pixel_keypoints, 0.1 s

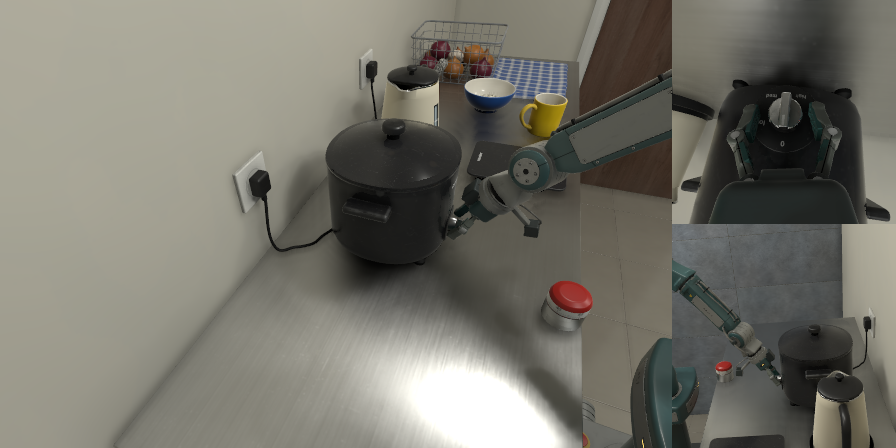R 233 -1 772, -39 43 81, -39 72 -57, 48. Camera 572, -6 -75 -66

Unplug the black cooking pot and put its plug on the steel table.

R673442470630470477621512471
